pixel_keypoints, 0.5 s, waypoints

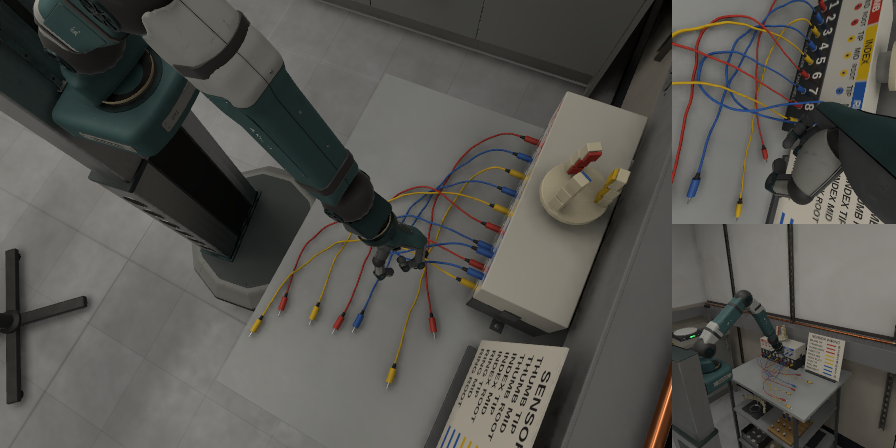R 111 92 812, -1 81 59, 92 -23 33, 9, tips 18 30 106, 18 64 108, 7 44 74. Base. Camera 945, -13 -31 -94

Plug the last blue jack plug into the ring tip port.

R533566535519626555538630539t500500500i500500500m500500500
